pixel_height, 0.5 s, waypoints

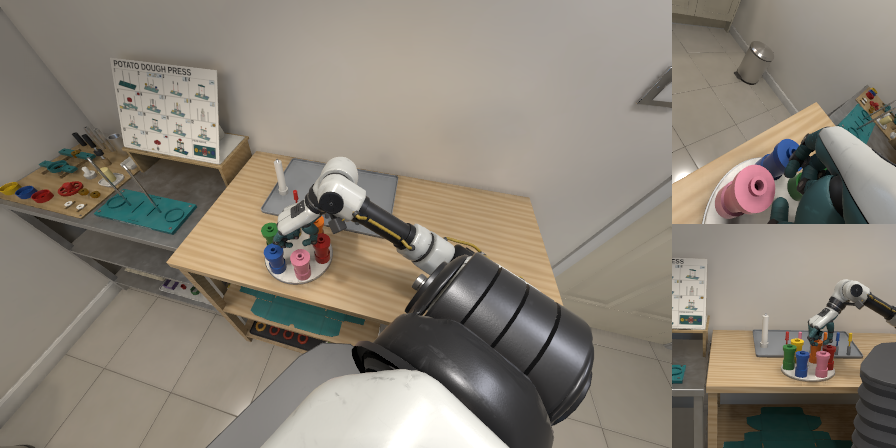R -94 530 367, 0 100 0, -99 -1 -16, 11, tips 17 28 106, 17 66 108, 7 43 70, -10 41 61, -22 40 56. Base. Head -44 50. Camera 648, 0 77 64, 100 -1 0

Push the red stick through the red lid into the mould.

R296235131500500500501t500500500i500500500m499500504r500500505l501500503 B500500500
